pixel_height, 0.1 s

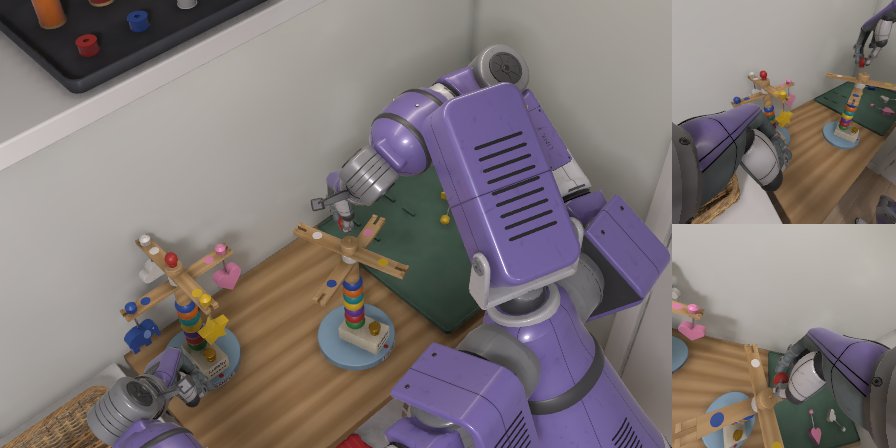R -47 1015 973, -1 100 0, -29 0 96, 14, tips 16 32 124, 24 62 125, 5 62 125, -11 42 56. L -269 1077 684, 47 87 17, 35 0 -94, 0, tips 21 -44 81, 18 -47 124, 6 -44 74, -10 -40 66. Base. Camera 1344, -4 72 69, 100 6 0

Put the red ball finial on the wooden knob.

R347226325499501500486t502519493i498491496m500492496r500500500 L205386267t500500500i500499500m500500500r500500500 B500500500
